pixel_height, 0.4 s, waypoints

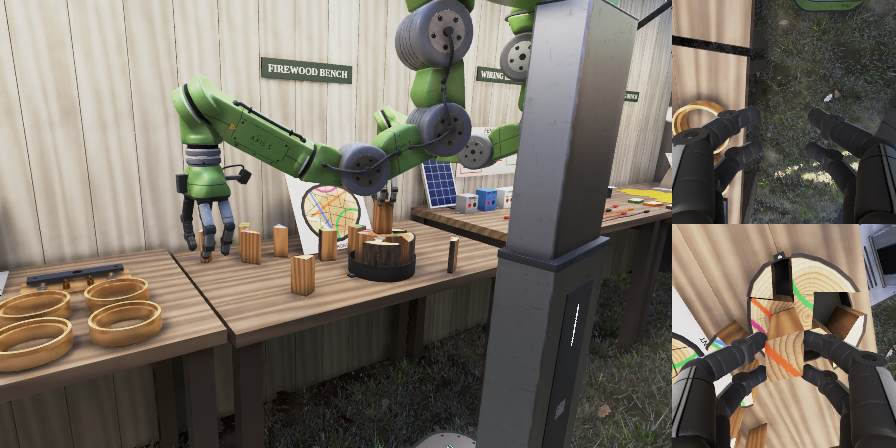R 159 259 1347, 0 100 -1, 22 -1 -98, 29, tips 18 -22 146, 18 23 146, -18 23 146, -18 -23 146. L -230 235 745, 0 100 0, 64 0 -77, 43, tips 18 29 147, 18 -30 147, -18 -29 146, -18 30 146. Base. Camera 484, 1 25 97, 100 -2 0

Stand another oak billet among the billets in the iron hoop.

R382208197500500500485t500514495i500478492m500478492r500521493 L208244249500500500501t500500500i500500500m500500500r500500500 B500500500
